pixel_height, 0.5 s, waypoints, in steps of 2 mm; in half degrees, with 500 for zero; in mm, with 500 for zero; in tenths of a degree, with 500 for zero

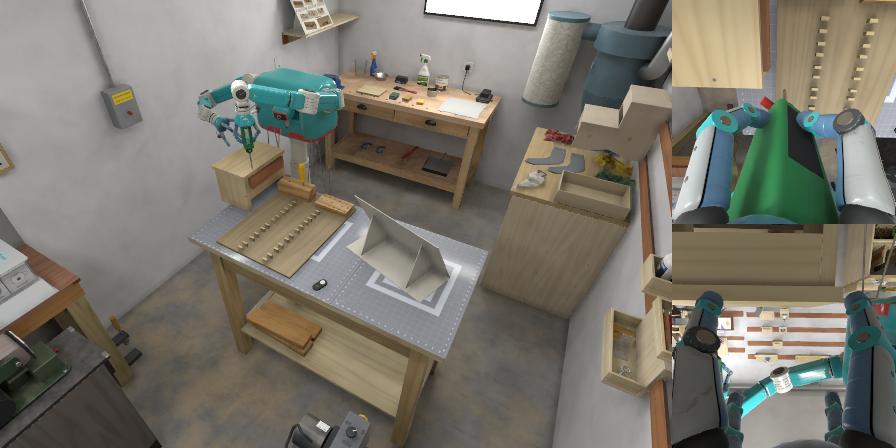R -524 897 1845, 82 29 -50, 55 -67 51, 126, tips 0 -73 123, 73 0 123, 0 73 124, -73 0 123. L -377 758 1488, -1 100 1, 96 0 26, 35, tips 0 24 121, 25 0 121, 0 -25 121, -23 0 121. Base. Camera 2123, 0 63 77, 100 0 0

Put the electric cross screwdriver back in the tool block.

R235132613t500500500i500500500m500500500r501500500 L246139683500500500485t500470481i460500469m500540470r539499471 B505498517
